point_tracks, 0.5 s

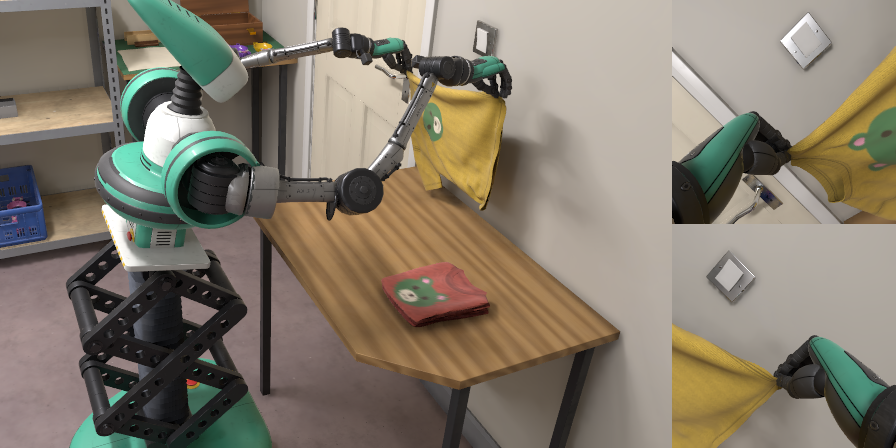R 379 -313 1749, 52 56 64, 65 -75 14, 0, tips 13 44 124, 22 51 126, 2 52 126, -12 47 122, -28 49 109. L 201 -434 2092, 51 57 65, -78 62 7, 0, tips 13 -45 123, 22 -52 126, 3 -45 123, -13 -47 122, -28 -49 110. Base. Camera 1799, 5 -86 -51
0: (474.6, 55.5, 1.672)
1: (492.1, 94.4, 1.748)
2: (497.3, 88.3, 1.750)
3: (0.013, 0.044, 0.124)
4: (0.022, 0.051, 0.126)
5: (0.002, 0.052, 0.126)
6: (-0.012, 0.047, 0.122)
7: (-0.028, 0.049, 0.109)
10: (386.3, 39.3, 2.014)
11: (403.2, 72.3, 2.093)
12: (408.7, 67.9, 2.091)
13: (0.013, -0.045, 0.123)
14: (0.022, -0.052, 0.126)
15: (0.003, -0.045, 0.123)
16: (-0.013, -0.047, 0.122)
17: (-0.028, -0.049, 0.110)
base: (0.000, 0.000, 0.000)

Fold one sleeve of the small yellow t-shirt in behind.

0: (457.9, 68.8, 1.669)
1: (476.3, 107.2, 1.745)
2: (481.3, 100.9, 1.748)
3: (0.022, 0.085, 0.097)
4: (0.018, 0.025, 0.112)
5: (0.005, 0.038, 0.118)
7: (-0.028, 0.050, 0.109)
10: (373.6, 48.9, 2.011)
11: (391.0, 81.5, 2.089)
12: (396.6, 77.1, 2.088)
13: (0.021, -0.085, 0.097)
14: (0.018, -0.024, 0.112)
15: (0.005, -0.036, 0.119)
17: (-0.027, -0.049, 0.110)
